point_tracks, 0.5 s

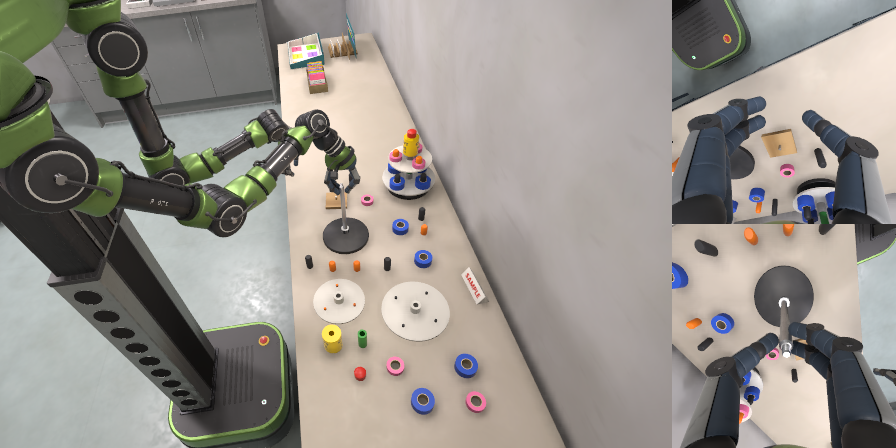R 20 -109 1224, 6 68 73, -99 -7 15, 10, tips 0 -15 146, 12 13 146, -12 12 146. L -159 -206 1452, 7 68 73, 35 -70 62, 40, tips 0 29 145, 12 -28 146, -12 -28 146. Base. Camera 1044, -7 -68 -73
0: (339.4, 156.3, 1.136)
1: (346.5, 187.8, 1.221)
2: (336.8, 187.3, 1.226)
3: (0.000, -0.015, 0.146)
4: (0.012, 0.013, 0.146)
5: (-0.012, 0.012, 0.146)
10: (286.0, 138.9, 1.364)
11: (294.8, 161.4, 1.470)
12: (287.9, 171.5, 1.433)
13: (0.000, 0.029, 0.145)
14: (0.012, -0.028, 0.146)
15: (-0.012, -0.028, 0.146)
base: (0.000, 0.000, 0.000)

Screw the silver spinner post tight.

0: (339.5, 156.0, 1.136)
1: (344.7, 186.2, 1.227)
2: (339.1, 188.6, 1.221)
3: (0.000, -0.005, 0.141)
4: (0.012, 0.006, 0.144)
5: (-0.012, 0.006, 0.144)
10: (286.1, 138.9, 1.365)
11: (294.9, 161.4, 1.471)
12: (287.9, 171.6, 1.433)
13: (0.000, 0.030, 0.145)
14: (0.012, -0.028, 0.147)
15: (-0.012, -0.028, 0.147)
